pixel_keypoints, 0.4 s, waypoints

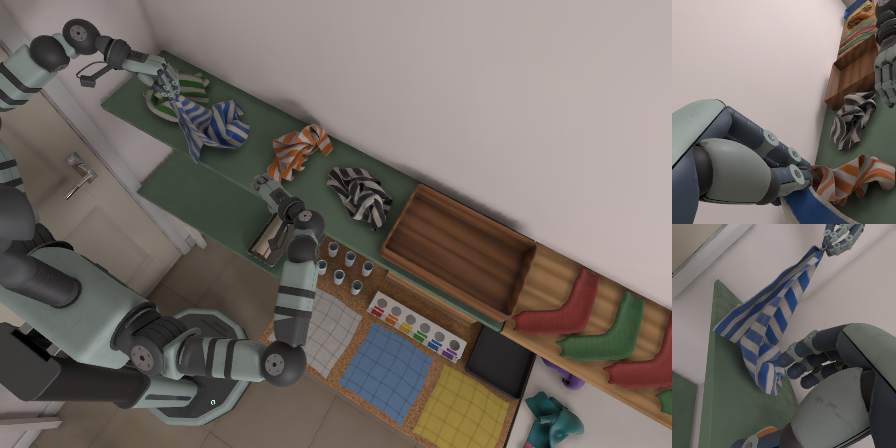R -187 -67 990, -39 2 92, -52 -83 -21, 63, tips 13 1 104, 18 77 105, 4 77 105, -11 78 102. L -388 -306 911, 37 54 76, -93 13 35, 0, tips 13 -36 105, 18 -42 105, 2 -40 106, -10 -38 102. Base. Camera 1431, 6 -42 -91

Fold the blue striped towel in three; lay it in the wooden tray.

R442451501439477503417435494t500500500i500500500m500500500r500500500 L296232479334302479340298478t503468482i498518491m502511493r500500500 B500500500
